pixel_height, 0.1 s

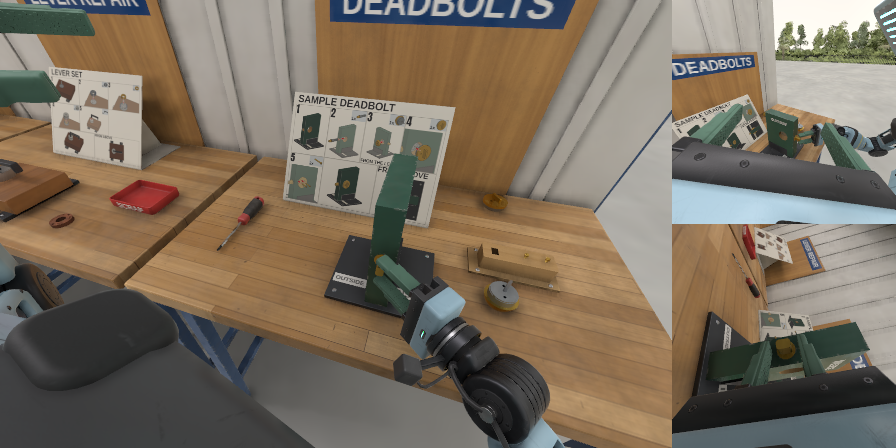R 77 351 287, -55 0 84, 0 -100 0, 36. L -241 44 280, 96 7 27, 25 24 -94, 110. Base. Camera 492, 0 65 76, 100 0 0

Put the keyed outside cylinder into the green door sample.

R396283139496500502500 L056049448 B500500500
